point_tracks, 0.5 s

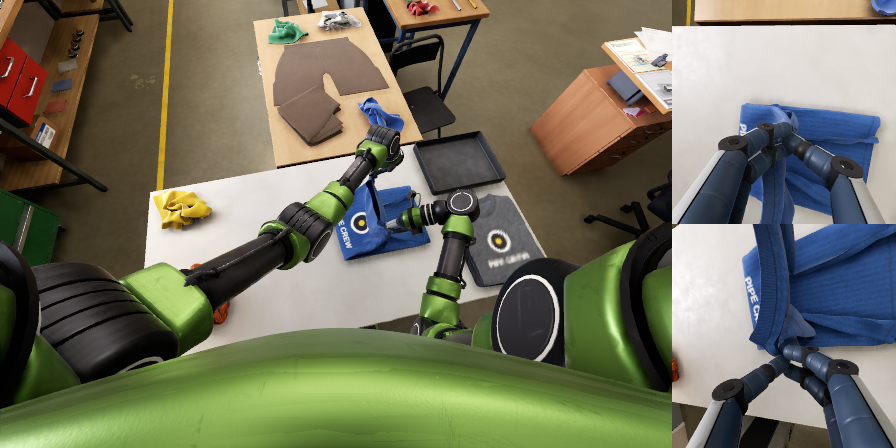R 185 12 837, -34 24 91, 94 -3 35, 0, tips 0 -4 145, 12 8 146, -12 6 146. L 138 -183 924, -24 23 94, 95 -14 28, 0, tips 0 6 143, 12 -1 145, -12 4 144. Base. Head -1 66. Camera 980, 0 -40 -92
0: (414.4, 217.3, 0.728)
1: (389.0, 226.9, 0.834)
2: (394.3, 226.6, 0.841)
3: (0.000, -0.004, 0.145)
4: (0.012, 0.008, 0.146)
5: (-0.012, 0.006, 0.146)
10: (388.1, 156.5, 0.811)
11: (375.9, 172.0, 0.927)
12: (370.9, 172.4, 0.922)
13: (0.000, 0.006, 0.143)
14: (0.012, -0.001, 0.145)
15: (-0.012, 0.004, 0.144)
base: (0.000, 0.000, 0.000)
head: (-0.023, 1.156)

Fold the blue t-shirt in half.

0: (402.8, 218.8, 0.725)
1: (378.7, 228.6, 0.831)
2: (384.0, 228.2, 0.838)
3: (0.000, 0.025, 0.125)
4: (0.012, -0.015, 0.134)
5: (-0.012, -0.019, 0.133)
10: (375.8, 158.1, 0.809)
11: (364.9, 173.7, 0.924)
12: (359.8, 174.2, 0.919)
13: (0.000, -0.017, 0.128)
14: (0.012, 0.019, 0.133)
15: (-0.012, 0.021, 0.132)
base: (0.009, -0.021, -0.021)
